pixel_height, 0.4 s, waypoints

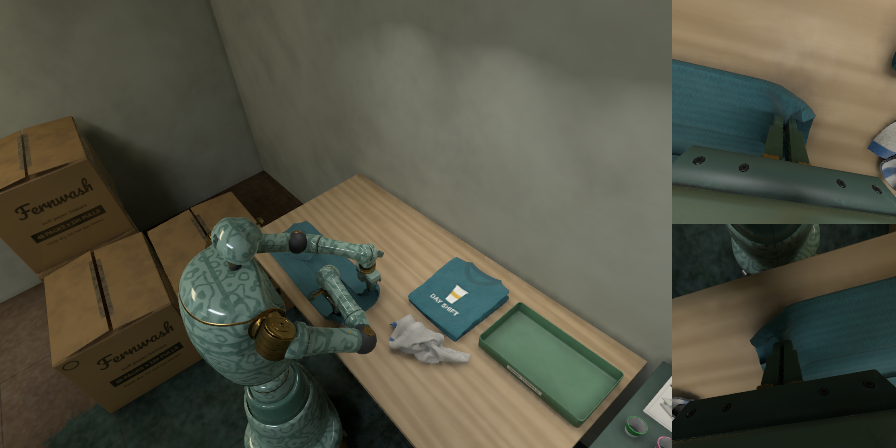R -202 1373 993, 0 100 0, -57 0 82, 3. L -54 1375 1095, -1 100 1, 56 1 -83, 5. Base. Camera 1428, -10 67 74, 99 14 0

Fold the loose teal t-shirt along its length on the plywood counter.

R334307061500500501502 L368285059500500500501 B500500500
